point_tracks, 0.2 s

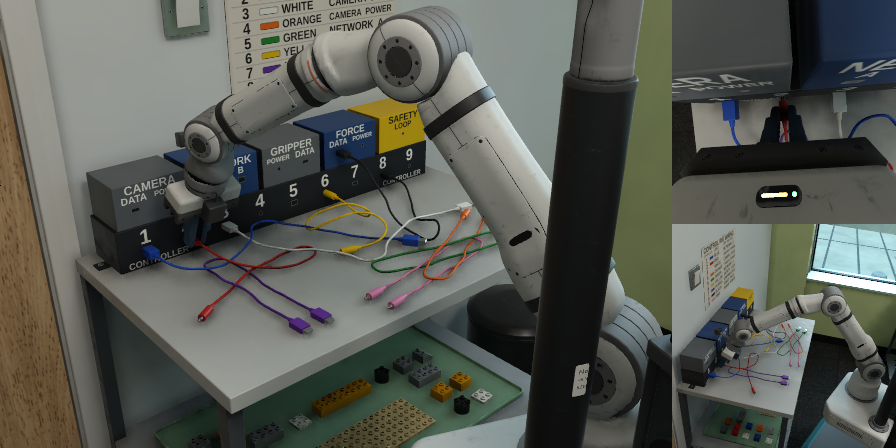R -236 22 1249, -26 69 68, 77 -27 57, 11. Camera 574, -2 -91 -42
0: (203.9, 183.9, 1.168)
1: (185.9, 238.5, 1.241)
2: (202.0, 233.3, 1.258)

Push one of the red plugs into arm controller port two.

0: (201.6, 183.0, 1.173)
1: (186.6, 236.3, 1.249)
2: (197.1, 232.9, 1.260)
